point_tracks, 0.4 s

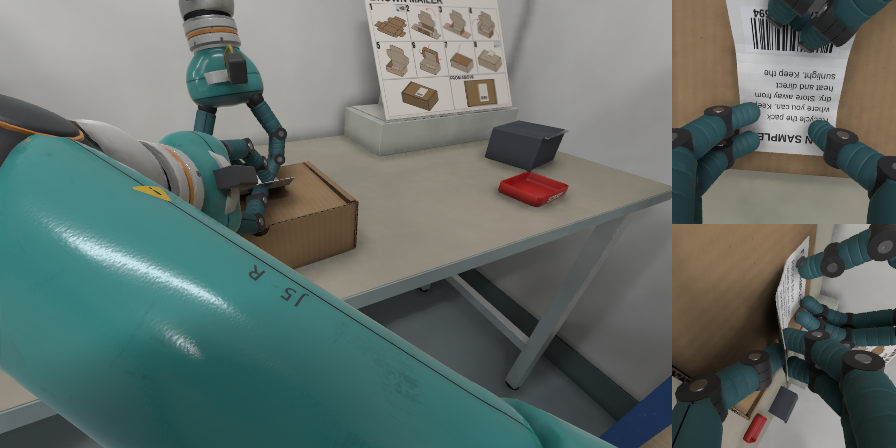R -92 -44 338, 15 -14 98, -24 -97 -10, 0, tips 0 -6 144, 12 4 146, -12 6 146. L -120 -75 403, 16 91 38, -88 31 -37, 34, tips 0 26 145, 12 -25 147, -12 -25 146. Base. Head 0 33. Camera 252, 0 -84 -55
0: (191.5, 188.4, 0.221)
1: (259.1, 194.0, 0.339)
2: (254.6, 177.4, 0.337)
3: (0.000, -0.006, 0.144)
4: (0.012, 0.004, 0.146)
5: (-0.012, 0.006, 0.146)
10: (223.0, 75.1, 0.357)
11: (229.6, 174.4, 0.393)
12: (267.8, 165.2, 0.413)
13: (0.000, 0.026, 0.145)
14: (0.012, -0.025, 0.147)
15: (-0.012, -0.025, 0.146)
base: (0.000, 0.000, 0.000)
head: (0.000, 0.579)

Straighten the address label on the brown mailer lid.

0: (189.5, 184.8, 0.220)
1: (258.1, 191.6, 0.339)
2: (253.5, 174.5, 0.337)
3: (0.000, -0.007, 0.144)
4: (0.012, 0.005, 0.147)
5: (-0.012, 0.007, 0.146)
10: (223.8, 82.9, 0.363)
11: (229.9, 180.5, 0.397)
12: (268.8, 170.7, 0.418)
13: (0.000, 0.027, 0.147)
14: (0.012, -0.025, 0.146)
15: (-0.012, -0.026, 0.148)
